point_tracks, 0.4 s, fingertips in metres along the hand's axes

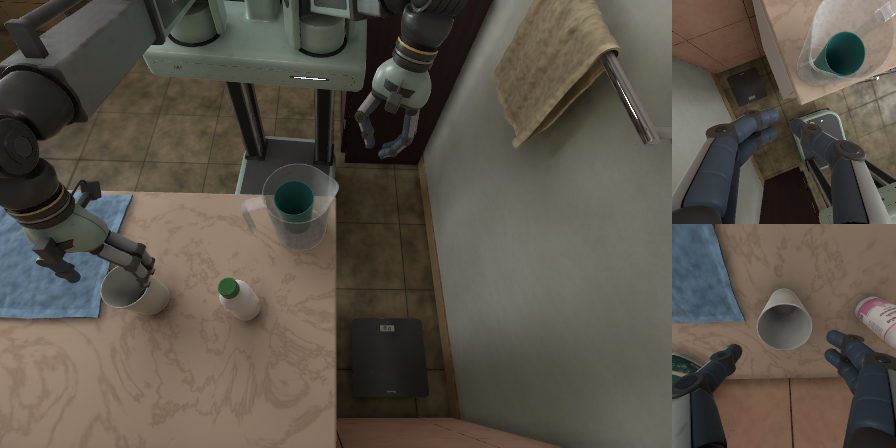R -357 80 513, -4 64 77, 100 -1 6, 94, tips 0 -56 145, 12 54 147, -12 54 147. L 77 -144 590, -22 63 75, -90 -42 8, 13, tips 0 15 145, 12 -14 147, -12 -15 147. Camera 668, 5 -43 -90
0: (61.7, 225.1, 0.421)
1: (69.9, 274.4, 0.510)
2: (145.0, 273.1, 0.516)
3 thumb: (0.000, -0.056, 0.145)
4 index: (0.012, 0.054, 0.147)
5 middle: (-0.012, 0.054, 0.147)
10: (402.7, 79.5, 0.500)
11: (369.5, 139.4, 0.591)
12: (386.1, 146.6, 0.588)
13 thumb: (0.000, 0.015, 0.145)
14 index: (0.012, -0.014, 0.147)
15 middle: (-0.012, -0.015, 0.147)

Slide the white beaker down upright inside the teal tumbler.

0: (61.0, 225.2, 0.420)
1: (69.2, 274.6, 0.509)
2: (144.7, 273.2, 0.516)
3 thumb: (0.000, -0.057, 0.145)
4 index: (0.012, 0.055, 0.147)
5 middle: (-0.012, 0.055, 0.147)
10: (411.5, 76.9, 0.503)
11: (377.9, 137.4, 0.594)
12: (394.5, 144.1, 0.592)
